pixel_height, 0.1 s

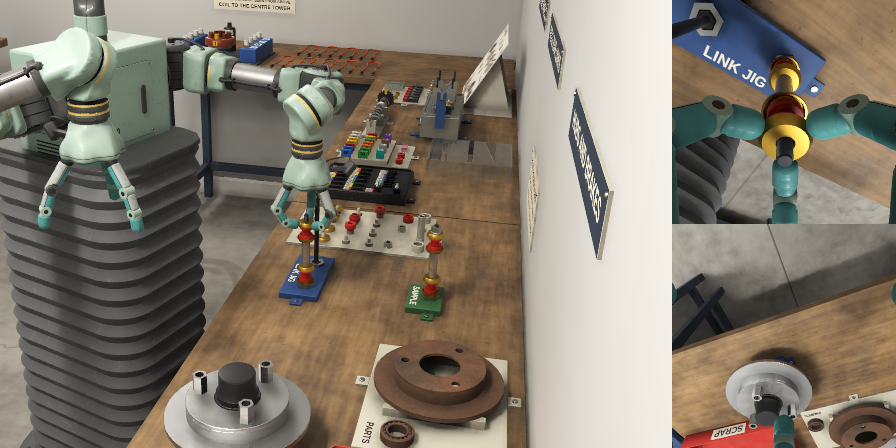R -356 493 1136, 0 100 0, 88 0 47, 142, tips 0 -82 147, 71 41 147, -71 41 147. L -40 638 1425, 0 100 0, 78 0 -63, 31, tips 0 24 131, 20 -11 131, -21 -11 131. Base. Camera 776, 1 40 91, 100 -3 0

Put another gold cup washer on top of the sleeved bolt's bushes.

R098211284 L305225138500500500504t500503500i501499500m499499500 B500500500
